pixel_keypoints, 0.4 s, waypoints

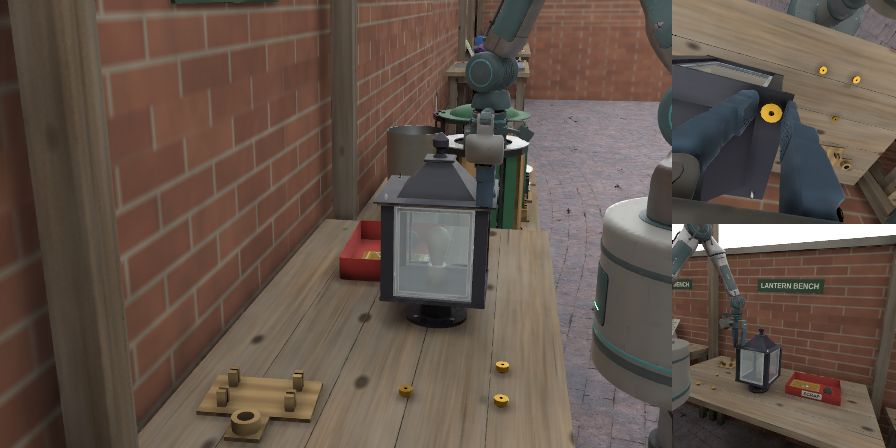R 292 -48 1461, 0 96 29, -26 28 -92, 32. Base. Camera 684, -1 -96 -29

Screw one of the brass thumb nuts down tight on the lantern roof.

R657371502642457499664465506 B500500500
